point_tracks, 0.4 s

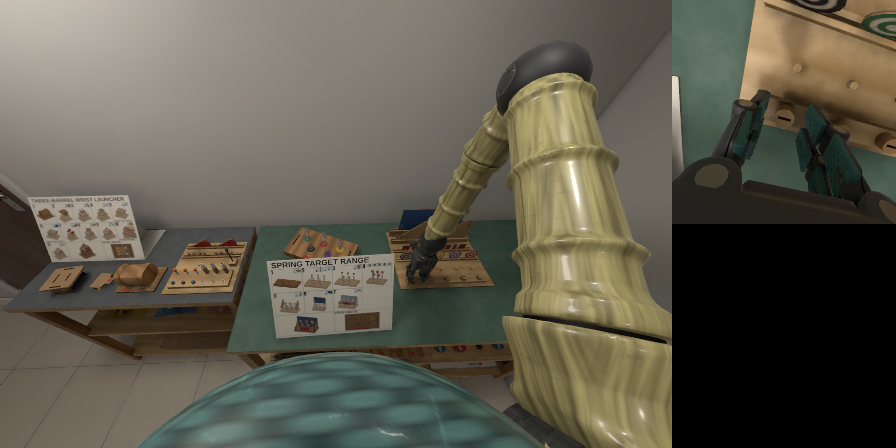R 330 214 925, 0 70 72, 100 -2 2, 42. Base. Camera 1665, 0 -70 -71
0: (422.9, 257.6, 0.839)
1: (407.4, 274.9, 0.925)
2: (422.3, 274.5, 0.926)
base: (0.000, 0.000, 0.000)

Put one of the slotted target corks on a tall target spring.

0: (422.1, 259.8, 0.849)
1: (406.8, 276.7, 0.935)
2: (421.6, 276.3, 0.936)
base: (0.000, 0.000, -0.001)
